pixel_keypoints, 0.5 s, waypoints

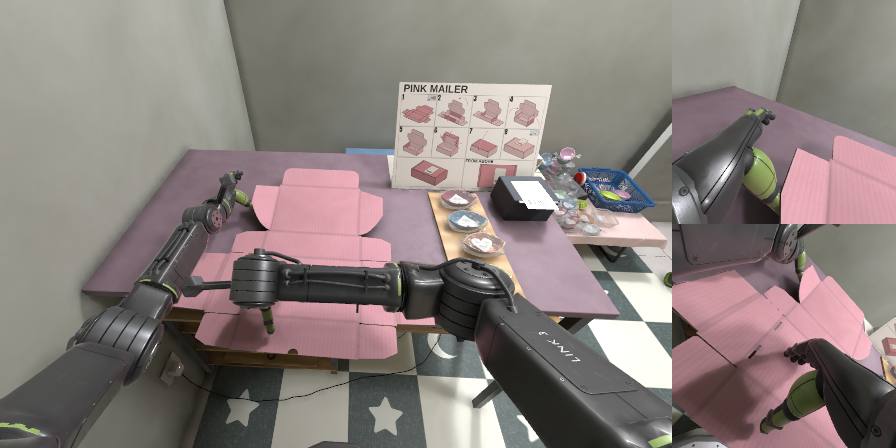R -130 163 614, 1 77 64, -6 -64 77, 96, tips 15 -10 124, 22 104 125, 3 103 125, -13 105 121, -28 103 103. L -229 -88 849, 60 1 80, 58 68 -45, 96, tips 15 36 107, 21 -130 107, 4 -130 108, -13 -131 104, -31 -125 83. Base. Head 3 46. Camera 1369, 0 -71 -70

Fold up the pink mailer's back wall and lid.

R429562521435659509440591513t500500500i500500500m502504503r500500500l500500500 L385431467435467426427426453t502502499i500500500m500500500r500500500l500499500 B500500500
